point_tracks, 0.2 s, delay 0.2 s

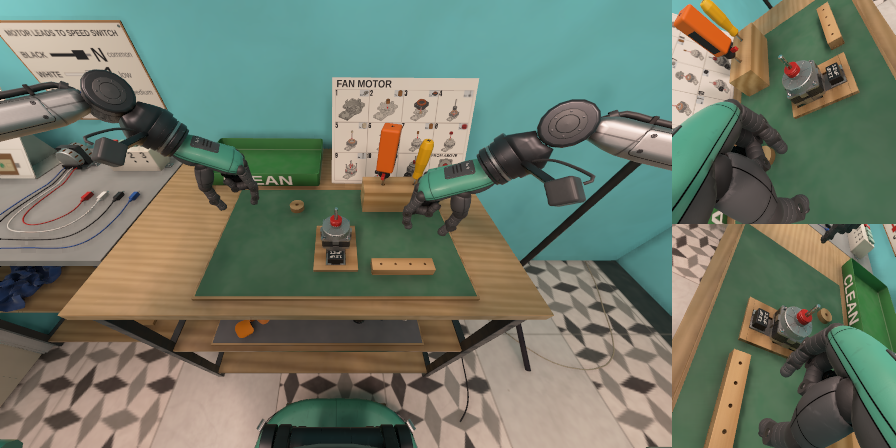R 168 5 419, 0 68 74, -97 -19 17, 29, tips 15 17 124, 15 77 125, 6 44 74, -10 40 66, -22 39 60. L -198 -45 451, 0 68 74, -97 19 -17, 29, tips 15 -17 125, 15 -77 126, 7 -44 75, -10 -40 66, -22 -39 60. Base. Head 0 39. Camera 455, 0 -68 -74
0: (449.2, 171.4, 0.331)
1: (438.6, 228.2, 0.415)
2: (411.6, 223.2, 0.423)
3: (0.015, 0.017, 0.124)
4: (0.015, 0.077, 0.125)
5: (0.006, 0.044, 0.074)
6: (-0.010, 0.040, 0.066)
7: (-0.022, 0.039, 0.060)
10: (212.5, 145.3, 0.362)
11: (224.0, 203.0, 0.446)
12: (249.2, 198.7, 0.455)
13: (0.015, -0.017, 0.125)
14: (0.015, -0.077, 0.126)
15: (0.007, -0.044, 0.075)
16: (-0.010, -0.040, 0.066)
17: (-0.022, -0.039, 0.060)
base: (0.000, 0.000, 0.000)
head: (0.002, 0.682)

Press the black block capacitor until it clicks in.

done
